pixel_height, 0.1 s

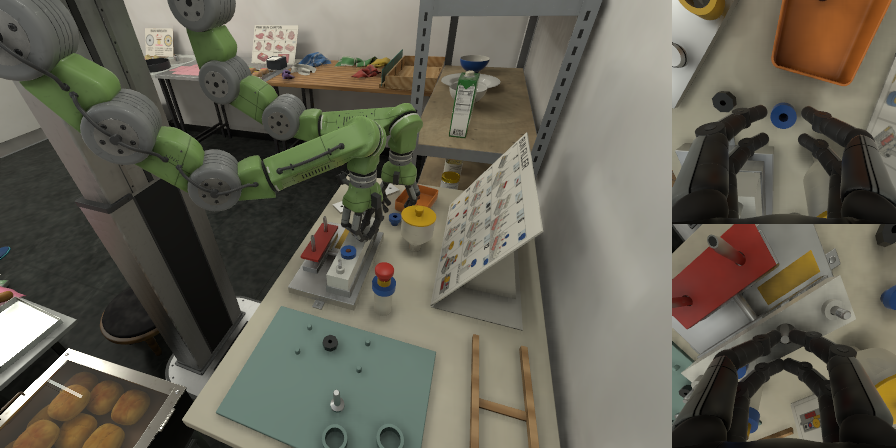R 42 537 641, 0 100 0, 77 0 63, 6, tips 18 -10 146, 18 13 147, -18 5 144, -18 -7 144. L 150 570 796, 0 100 0, 94 0 -34, 37, tips 18 27 146, 18 -27 146, -18 -26 146, -18 26 147. Camera 633, -3 62 79, 100 5 0

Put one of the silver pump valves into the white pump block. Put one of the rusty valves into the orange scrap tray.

R362232096500500500494t500512495i500483493m500491496r500509496 L395206062499502500501t500500500i500500500m500500500r500500500
